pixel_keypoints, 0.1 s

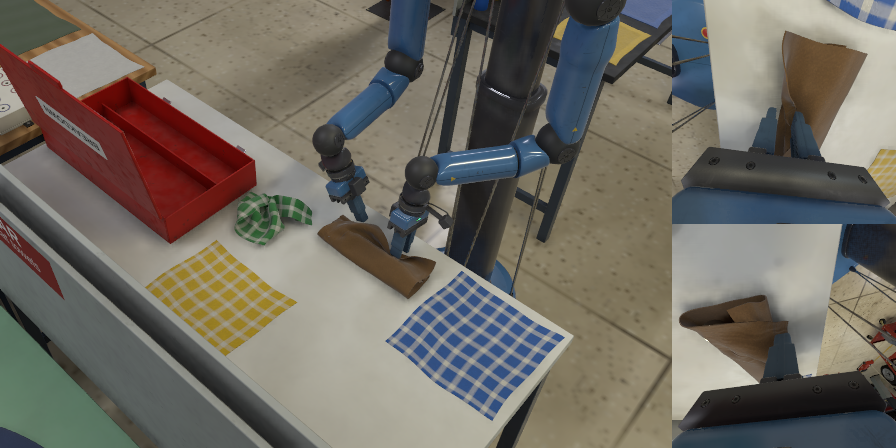R 62 -20 1771, 36 79 50, 67 -59 45, 0. L 155 60 1712, -16 78 60, -66 37 -65, 24. Base. Camera 1305, 3 -69 -72

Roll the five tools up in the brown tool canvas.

R507428500 L574475499557539499568528499 B500500500
